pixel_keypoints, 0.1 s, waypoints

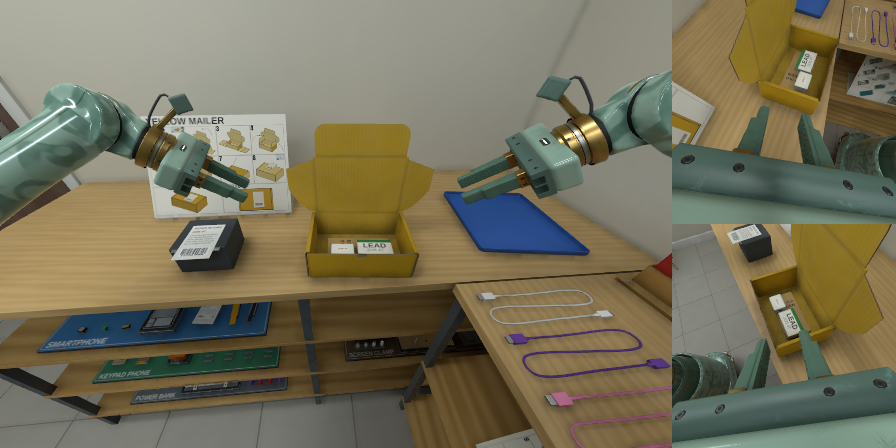R 227 -61 383, -73 35 59, 22 -69 69, 36. L -184 -69 433, 73 36 58, 20 69 -69, 36. Base. Head 0 37. Camera 411, 0 -80 -60

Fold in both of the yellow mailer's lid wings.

R693375688621439665617417650 L361380607421439596422417589 B499500500 E497500
